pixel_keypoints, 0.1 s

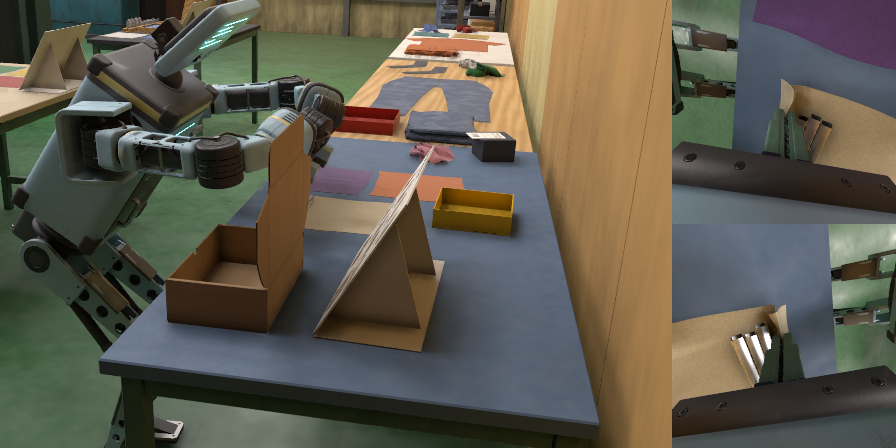R -140 -61 1937, -42 83 37, -89 -45 1, 2. L -109 -118 2094, -42 82 38, 89 46 -1, 2. Base. Camera 662, 3 -94 -34

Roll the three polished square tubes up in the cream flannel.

R471405500450466500445461499 L486380499467439500458429499 B500500500
